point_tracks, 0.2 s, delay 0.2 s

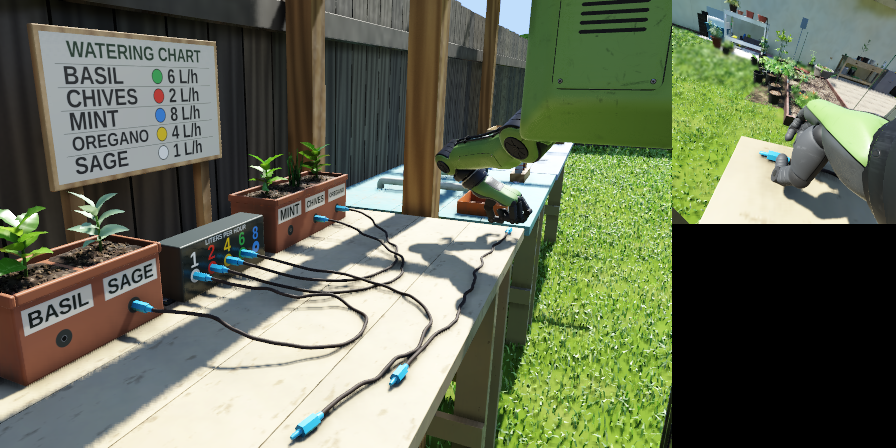R 429 3 1307, 28 87 42, 79 4 -61, 13, tips 18 27 107, 17 67 108, 6 43 75, -10 40 66. Base. Camera 370, 0 -96 -26
0: (501.3, 180.4, 1.257)
1: (501.9, 223.8, 1.317)
2: (515.2, 224.3, 1.297)
3: (0.018, 0.027, 0.107)
4: (0.017, 0.067, 0.108)
5: (0.006, 0.043, 0.075)
6: (-0.010, 0.040, 0.066)
base: (0.000, 0.000, 0.000)

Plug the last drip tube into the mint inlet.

0: (502.2, 192.3, 1.258)
1: (501.4, 233.4, 1.324)
2: (513.0, 234.2, 1.309)
3: (0.018, 0.031, 0.106)
4: (0.017, 0.063, 0.107)
